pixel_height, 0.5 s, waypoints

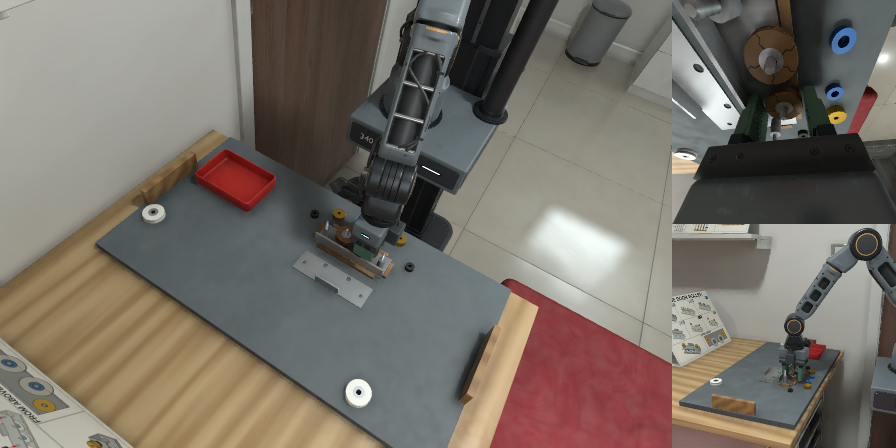R 147 684 490, 0 100 -1, 53 1 85, 46. Camera 726, 9 78 62, 99 -12 0

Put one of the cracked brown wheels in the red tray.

R369245044500500500484
